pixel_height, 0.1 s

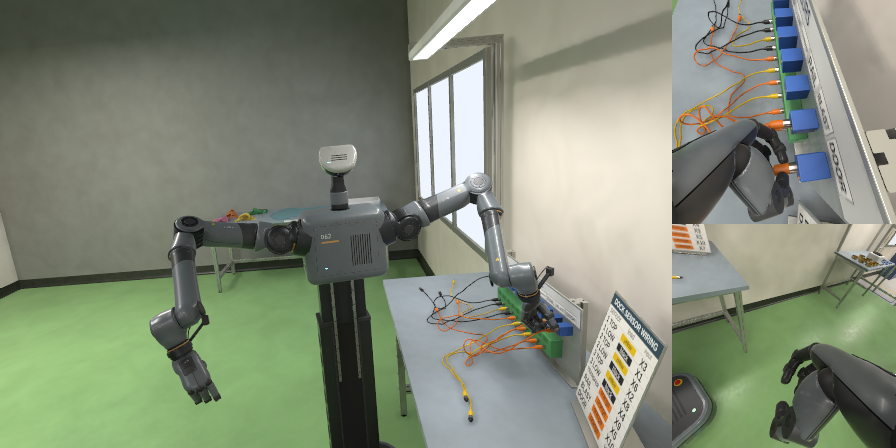R -391 655 1000, 11 91 40, 48 31 -82, 12, tips 18 26 107, 26 66 109, 6 44 75, -13 40 67. L 630 678 1223, 52 73 -45, 18 -61 -77, 1, tips 16 -34 107, 25 -60 109, 6 -43 70, -13 -41 61. Base. Camera 849, -2 22 98, 100 9 0

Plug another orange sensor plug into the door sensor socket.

R210392194500500500501t500500500i500500500m500500499r500500501 L548329178500500499514t501509502i501492500m500499505r500501506 B500500500
